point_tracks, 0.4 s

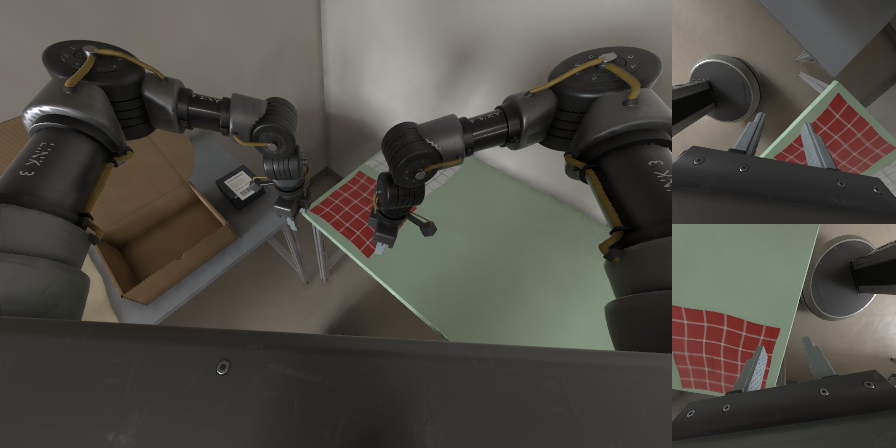R 121 45 623, 0 53 84, -31 80 -51, 50. L -105 -17 661, 1 53 85, 31 -81 50, 50. Base. Head 3 58. Camera 1514, 0 -53 -85
0: (389.6, 214.3, 0.522)
1: (383.5, 229.1, 0.641)
2: (377.9, 251.3, 0.606)
10: (290.7, 189.1, 0.560)
11: (302.5, 207.2, 0.679)
12: (292.8, 227.1, 0.644)
base: (0.000, 0.000, 0.000)
head: (0.051, 1.012)

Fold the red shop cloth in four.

0: (389.1, 214.3, 0.522)
1: (383.1, 229.1, 0.641)
2: (377.5, 251.3, 0.605)
10: (290.1, 189.4, 0.558)
11: (302.1, 207.5, 0.678)
12: (292.3, 227.4, 0.643)
base: (0.039, -0.001, -0.055)
head: (0.048, 1.012)
